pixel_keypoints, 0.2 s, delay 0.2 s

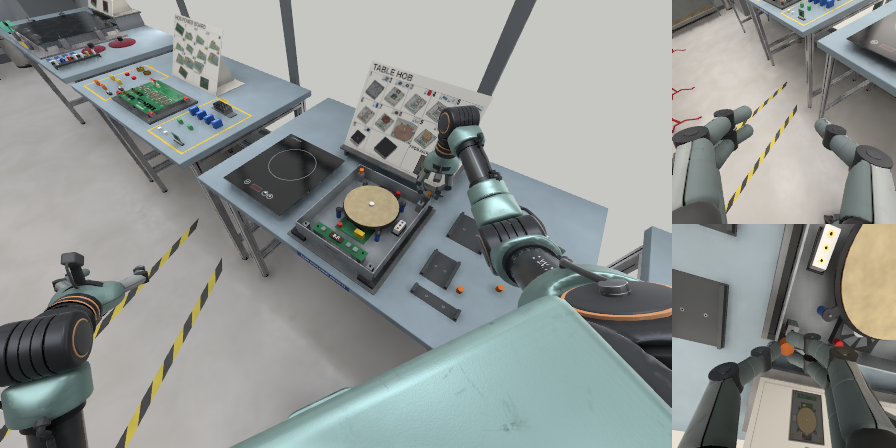R 289 -99 805, 0 61 79, -94 -27 21, 4, tips 0 -11 145, 12 10 146, -12 10 146. L -444 102 519, -42 -19 89, 91 -12 40, 69, tips 0 43 146, 12 -43 147, -12 -43 146. Base. Head -22 52. Camera 1537, 0 -61 -79

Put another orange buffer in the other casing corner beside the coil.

R599408516590454518585454510t500510496i500491496m500493497 L251615500306568502246582498t500500500i500499500m500500500 B500500500
